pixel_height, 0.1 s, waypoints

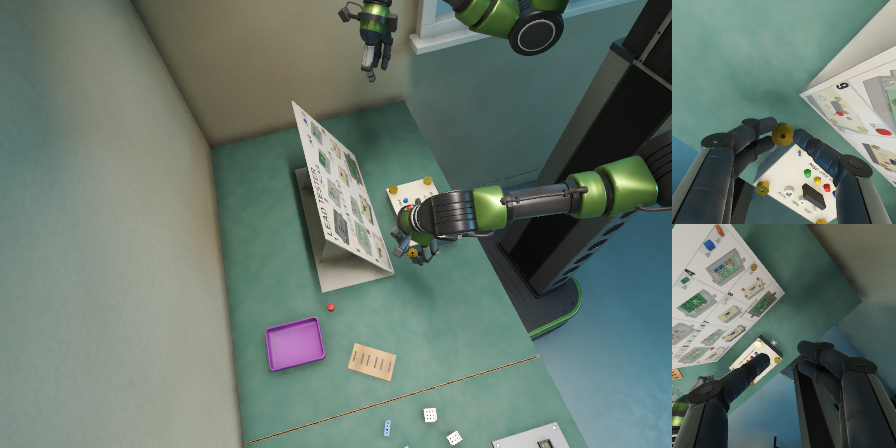R 39 579 770, 0 100 0, 42 0 91, 29, tips 0 -24 145, 12 23 146, -12 23 147. L 105 817 414, 1 100 -2, -77 2 64, 17, tips 0 18 146, 12 -16 147, -12 -16 146. Base. Camera 926, -8 85 52, 100 9 0

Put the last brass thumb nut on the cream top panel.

R375068347500500500499t500500500i500500501m500500500 L412236102501495500485t500496498i500504499m500503499 B500500500
